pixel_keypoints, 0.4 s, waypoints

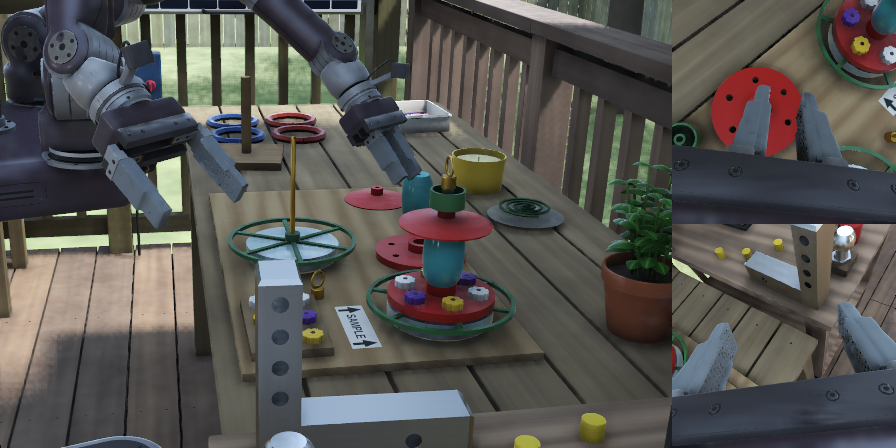R -143 -27 932, 63 72 -30, -65 27 -71, 94. L 107 -81 1408, 50 85 -18, -66 24 -71, 27. Camera 557, 2 -94 -34

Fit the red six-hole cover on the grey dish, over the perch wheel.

R297343500402440500319482500 L541371514564474506594457522
